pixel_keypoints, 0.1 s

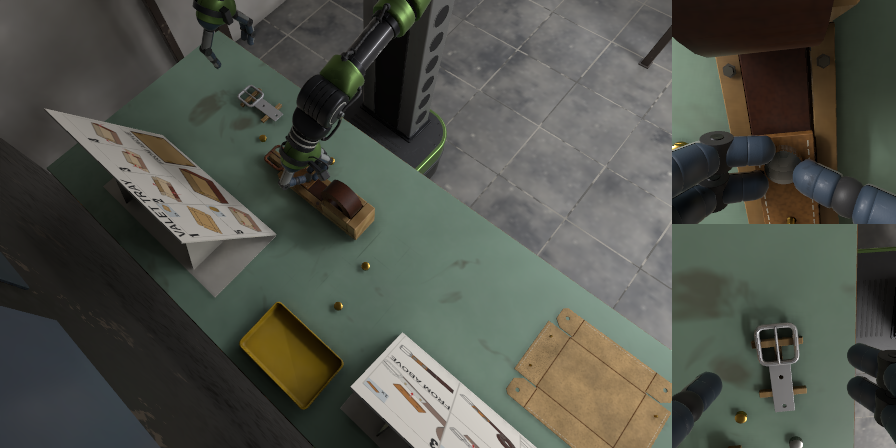R -245 -411 1003, 8 37 93, 67 -71 23, 80, tips 0 -49 146, 12 48 147, -12 48 147. L -65 -105 989, 7 37 93, -80 58 -17, 11, tips 0 14 126, 12 -14 131, -12 -16 131. Base. Camera 903, -6 -38 -92

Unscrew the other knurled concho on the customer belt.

R378175500379259499412219501t500500500i500500500m500500500 L462388494462432497480426492t500506501i500492500m500494500 B500500500
